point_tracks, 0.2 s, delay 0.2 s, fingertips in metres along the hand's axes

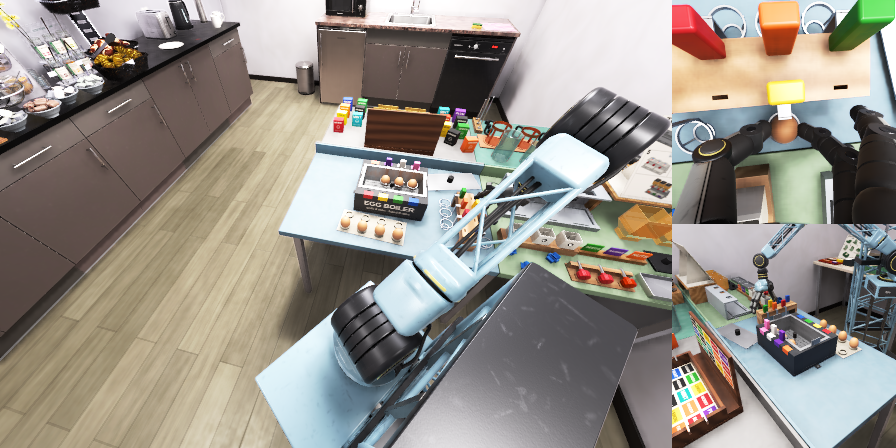R 612 -36 1022, -23 50 83, 36 -75 55, 32, tips 0 -28 176, 30 95 176, 0 27 178, -30 95 176. Camera 1583, 0 -64 -77
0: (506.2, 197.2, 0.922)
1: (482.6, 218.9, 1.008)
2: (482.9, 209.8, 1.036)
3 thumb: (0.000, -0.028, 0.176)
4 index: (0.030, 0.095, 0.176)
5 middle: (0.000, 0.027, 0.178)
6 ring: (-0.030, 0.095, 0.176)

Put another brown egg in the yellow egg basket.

0: (506.1, 197.9, 0.920)
1: (482.2, 217.6, 1.012)
2: (483.3, 211.3, 1.031)
3 thumb: (0.000, -0.019, 0.174)
4 index: (0.030, 0.095, 0.177)
5 middle: (0.000, 0.015, 0.175)
